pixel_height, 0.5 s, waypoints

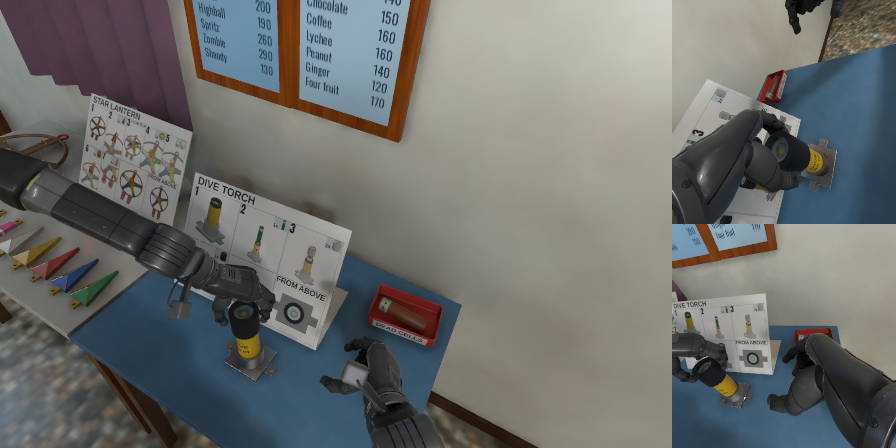R 49 588 306, -59 71 39, 56 0 83, 36, tips 15 11 124, 15 82 126, 7 43 74, -10 40 66, -21 40 59. L -135 654 430, -1 100 0, -97 -1 -26, 60, tips 15 -9 124, 24 -84 125, 6 -84 125, -10 -40 66, -21 -39 59. Base. Camera 819, 5 67 74, 100 -7 0

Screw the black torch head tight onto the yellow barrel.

R339362232500500500500t500499500i500500500m500500500l500500500 L244315166500389499501t500500500i500501500m500501500r500500499l500500500 B500500500
